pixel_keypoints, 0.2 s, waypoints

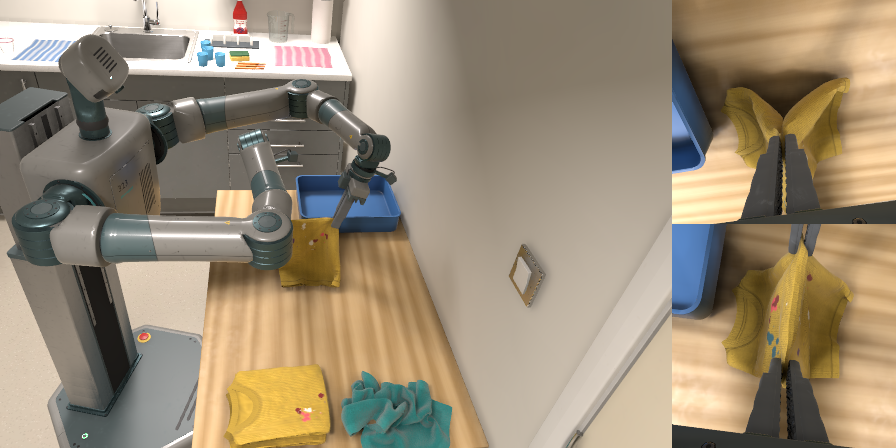R -149 -4 1407, 23 75 62, 11 61 -78, 7. L 0 -5 1428, -38 76 53, 11 61 -79, 5. Base. Camera 1798, 8 -79 -61

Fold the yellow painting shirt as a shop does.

R434429501447477499447483503 L515430501498482503499477499 B500500500
